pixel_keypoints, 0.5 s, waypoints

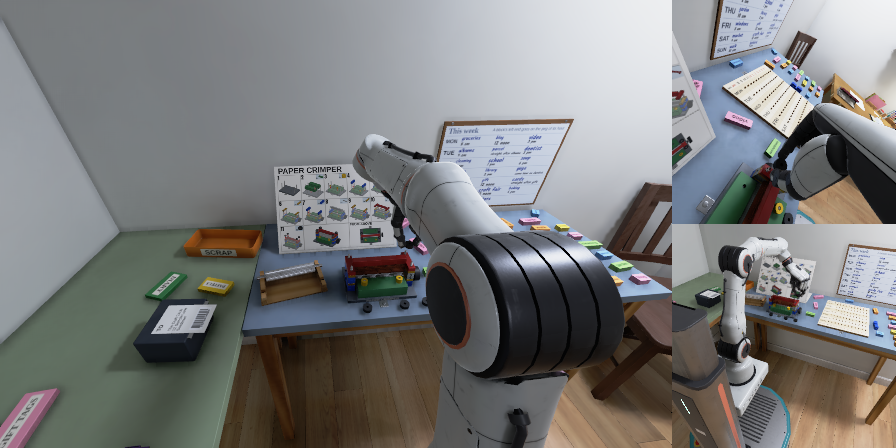R 213 49 736, -1 84 55, 98 -9 15, 9, tips 21 44 176, 22 86 178, 9 64 89, -15 61 79, -31 60 72. Base. Camera 577, 0 -84 -54

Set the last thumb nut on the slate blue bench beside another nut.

R614486409599545419606543417t501507498i501492498m500500503r500500502l501499501 B500500500
